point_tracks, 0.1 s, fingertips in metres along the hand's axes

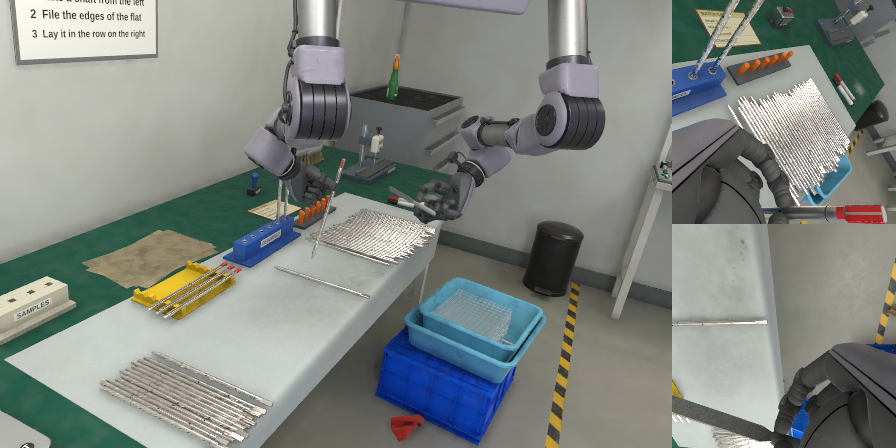R 176 -42 1222, -89 9 -44, 0 98 21, 0, tips 15 35 109, 21 54 110, 5 45 62, -12 43 56, -28 40 51. L 3 -82 1313, 92 34 21, 29 -21 -93, 0, tips 13 -39 107, 21 -53 109, 5 -45 63, -12 -43 56, -28 -40 51. Base. Camera 646, 11 -92 -38
0: (457.8, 199.9, 1.275)
1: (414.9, 199.6, 1.220)
2: (414.6, 208.5, 1.224)
3 thumb: (0.015, 0.035, 0.109)
4 index: (0.021, 0.054, 0.110)
5 middle: (0.005, 0.045, 0.062)
6 ring: (-0.012, 0.043, 0.056)
7 little: (-0.028, 0.040, 0.051)
10: (289.2, 170.5, 1.288)
11: (337.7, 187.5, 1.304)
12: (335.2, 189.8, 1.322)
13 thumb: (0.013, -0.039, 0.107)
14 index: (0.021, -0.053, 0.109)
15 middle: (0.005, -0.045, 0.063)
16 ring: (-0.012, -0.043, 0.056)
17 little: (-0.028, -0.040, 0.051)
base: (0.000, 0.000, 0.000)

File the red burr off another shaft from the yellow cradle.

0: (457.8, 199.8, 1.275)
1: (414.9, 199.4, 1.220)
2: (414.6, 208.4, 1.224)
3 thumb: (0.018, 0.047, 0.103)
4 index: (0.020, 0.043, 0.102)
5 middle: (0.005, 0.046, 0.062)
6 ring: (-0.012, 0.043, 0.057)
10: (303.4, 173.0, 1.308)
11: (352.8, 184.4, 1.316)
12: (351.1, 186.2, 1.336)
13 thumb: (0.019, -0.051, 0.100)
14 index: (0.020, -0.039, 0.098)
